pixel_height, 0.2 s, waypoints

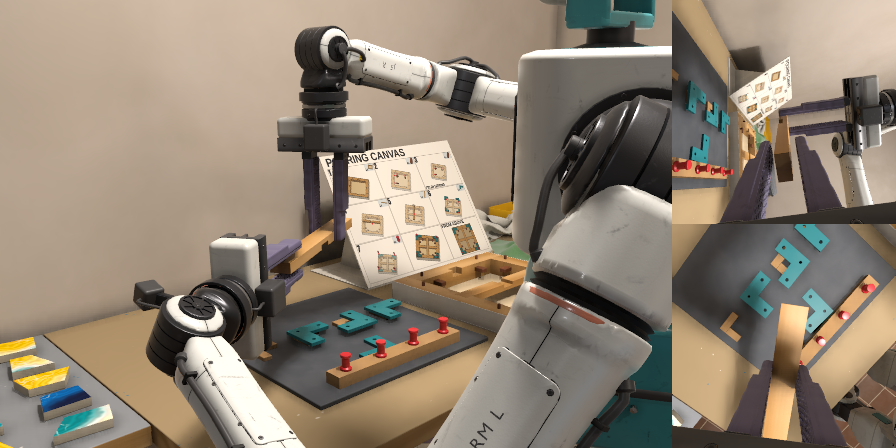R -18 238 980, 0 100 0, 95 0 -32, 27. L -63 243 844, 32 0 95, -1 -100 0, 28. Base. Camera 458, 0 23 97, 100 2 0

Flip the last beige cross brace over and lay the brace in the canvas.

R326230220500500500473 L289259215500500500503 B500500500
